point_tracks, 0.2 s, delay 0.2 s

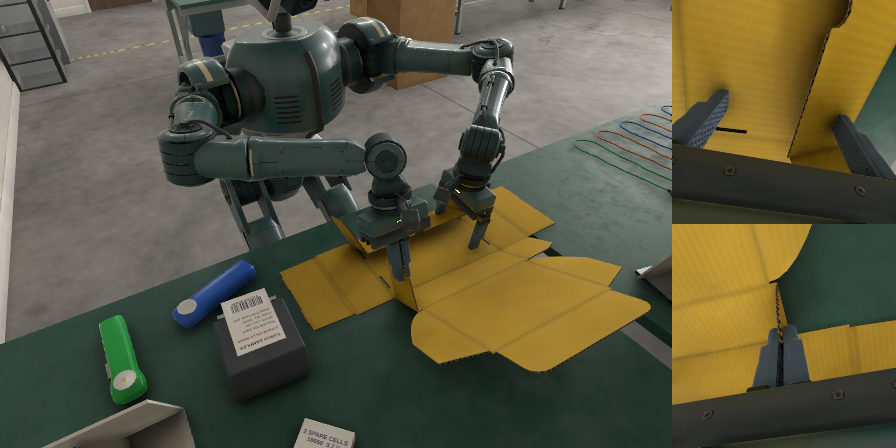R 112 82 768, 18 90 41, -88 33 -33, 3. L 257 4 948, -1 70 71, -46 -63 62, 103. Base. Camera 1441, -5 -77 -64
0: (390.8, 207.3, 0.720)
1: (405.6, 268.3, 0.772)
2: (394.6, 273.1, 0.765)
10: (468.2, 181.2, 0.863)
11: (438.1, 207.0, 0.987)
12: (474.7, 243.9, 0.910)
base: (0.000, 0.000, 0.000)

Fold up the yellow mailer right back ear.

0: (372.8, 196.2, 0.769)
1: (388.9, 255.3, 0.817)
2: (379.7, 259.4, 0.810)
10: (468.4, 186.7, 0.871)
11: (438.8, 212.4, 0.993)
12: (474.9, 248.0, 0.919)
